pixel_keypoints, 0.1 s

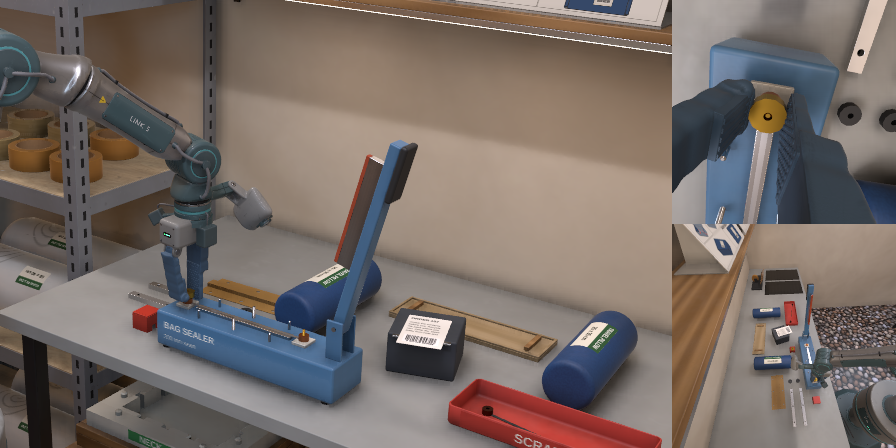R -255 120 1857, -5 94 35, 62 -25 74, 22. Base. Camera 854, 4 -94 -34

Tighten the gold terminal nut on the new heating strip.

R358506498352601504363599491 B500500500
